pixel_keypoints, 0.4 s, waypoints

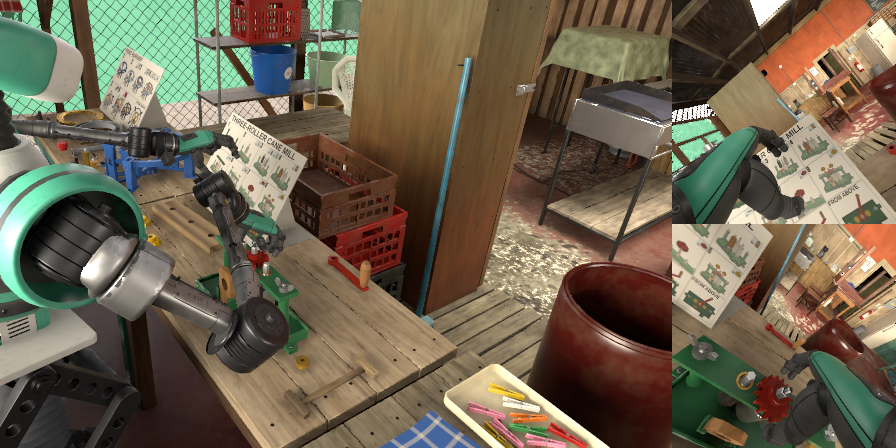R -179 69 1224, -8 87 49, 80 -24 55, 73, tips 15 3 124, 23 91 125, 6 91 126, -10 41 63, -21 39 57. L -295 -156 1425, 45 54 72, -69 71 -10, 66, tips 15 -7 125, 23 -87 126, 6 -87 125, -10 -40 66, -22 -39 60. Base. Camera 840, 8 -87 -49

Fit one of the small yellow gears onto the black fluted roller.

R430424468415505475442493465t500510500i500491500m500491500r500499502l500500502 L334376519349432525374407518t500500500i500500500m500499501r500500499l499501499 B500500500
